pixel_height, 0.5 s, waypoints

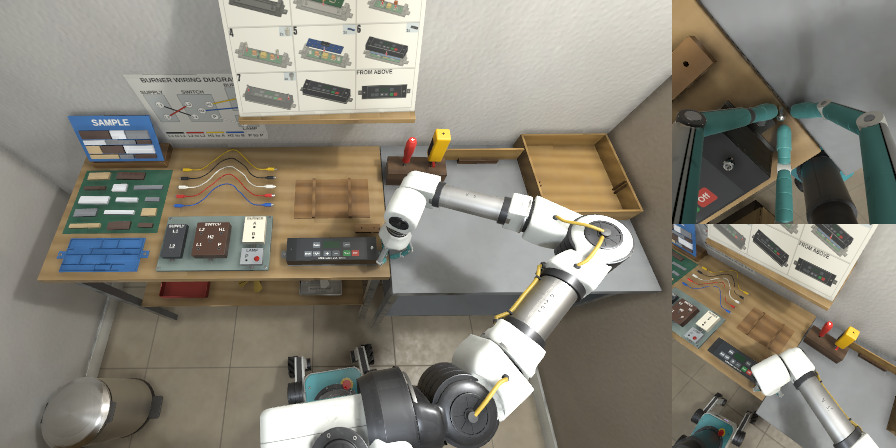R 153 946 351, 0 100 0, 38 0 -93, 16, tips 0 -14 199, 12 7 199, -12 7 199. Camera 957, 0 90 44, 100 0 0

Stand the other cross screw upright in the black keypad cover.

R386255010500500500484t500509500i492496500m507496500
